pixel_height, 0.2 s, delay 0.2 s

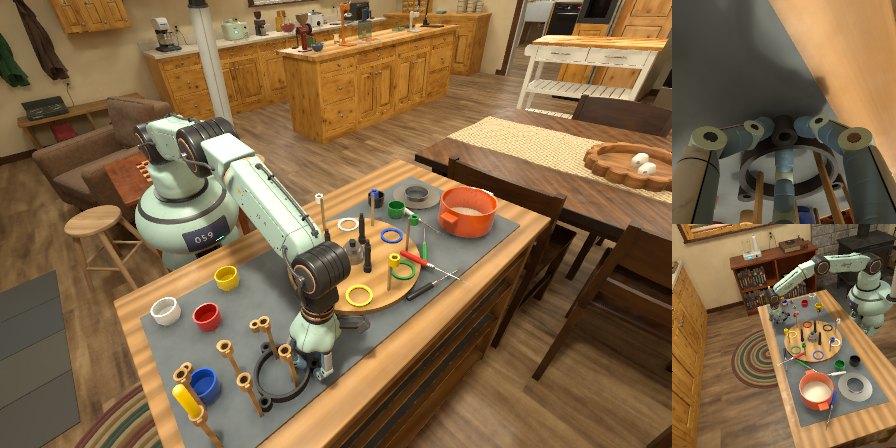R -86 612 336, -15 98 -9, -43 -15 -89, 22, tips 0 -19 147, 17 9 147, -16 10 147. Base. Camera 639, -4 61 79, 100 6 0

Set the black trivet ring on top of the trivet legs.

R312358037500497500482t500520489i476487484m523487485 B500500500
